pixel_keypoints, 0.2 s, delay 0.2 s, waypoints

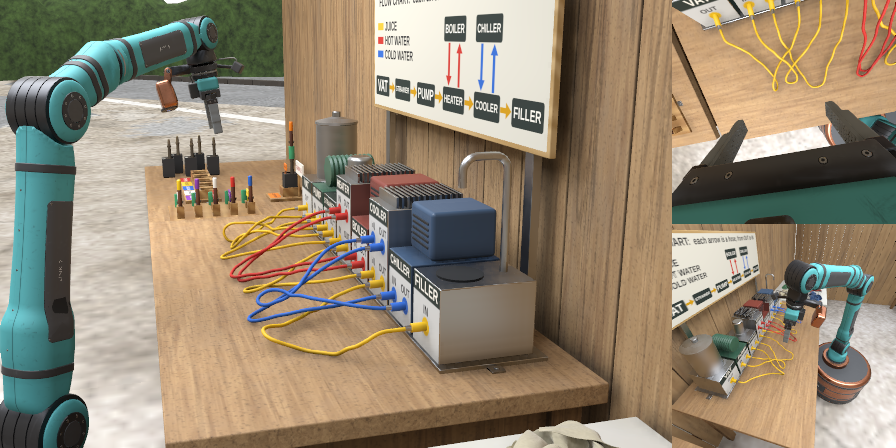R -302 -245 1912, 16 95 27, 25 23 -94, 110. Base. Camera 536, -1 -97 -24

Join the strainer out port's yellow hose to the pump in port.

done
